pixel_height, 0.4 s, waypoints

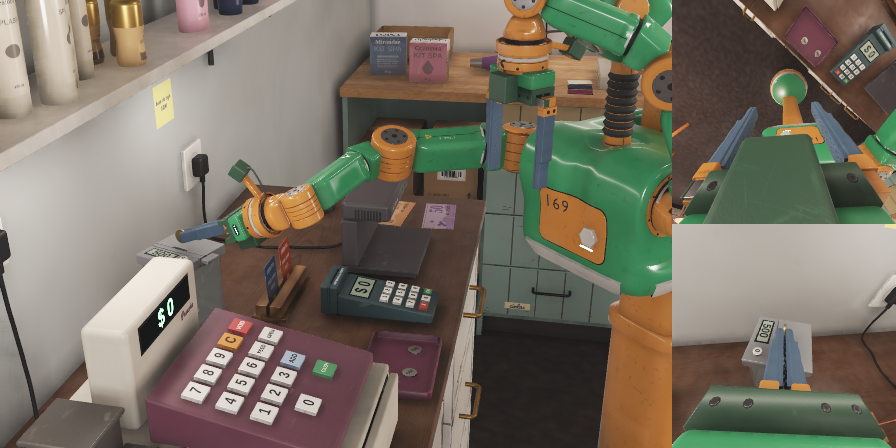R -251 572 1279, -83 37 41, 44 -1 90, 1. L 231 397 1080, 0 100 0, -52 0 86, 80. Camera 728, -1 40 92, 100 2 0

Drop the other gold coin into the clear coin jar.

R189240146499500500499 L515168331500500500500
